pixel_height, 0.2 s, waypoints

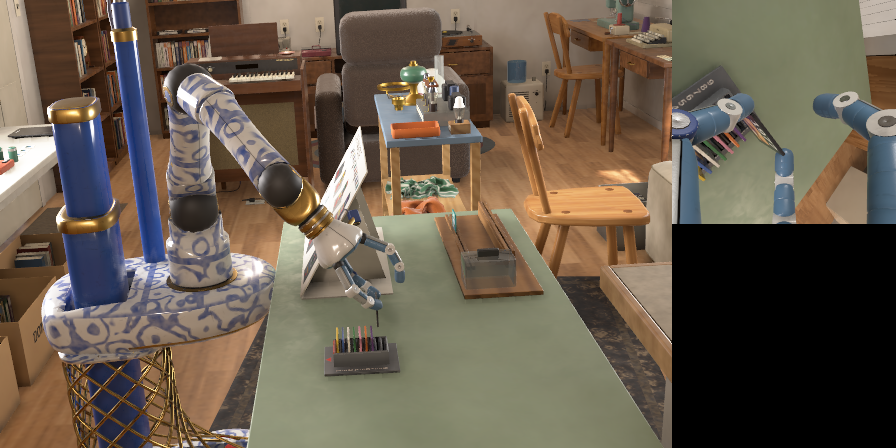R 44 593 1376, 65 76 -11, 39 -45 -80, 56, tips 0 -36 147, 31 17 146, -32 19 146. Base. Camera 721, -2 32 95, 100 6 0

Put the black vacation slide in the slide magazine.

R380291127500500500497t500502500i499500500m502498500 B500500500
